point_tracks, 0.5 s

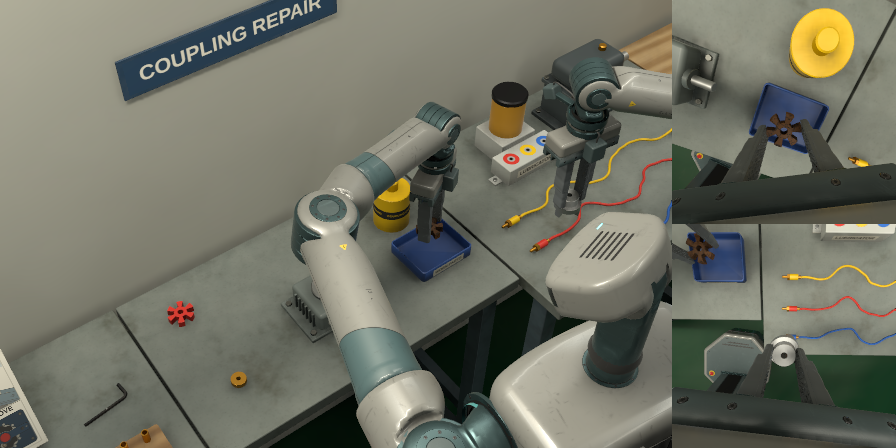R 435 -52 1660, 3 69 72, 89 -35 29, 35. L 188 3 1789, 3 70 72, 42 -66 62, 53. Base. Camera 1394, -3 -69 -72
0: (579.4, 146.6, 1.573)
1: (556.7, 200.1, 1.652)
2: (580.7, 189.9, 1.668)
10: (431.9, 181.0, 1.703)
11: (435.4, 212.9, 1.812)
12: (422.4, 236.8, 1.766)
base: (0.000, 0.000, 0.000)

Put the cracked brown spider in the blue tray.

0: (578.8, 146.3, 1.572)
1: (563.8, 196.7, 1.656)
2: (572.6, 192.9, 1.662)
10: (433.5, 187.3, 1.717)
11: (436.0, 219.7, 1.823)
12: (424.9, 240.4, 1.785)
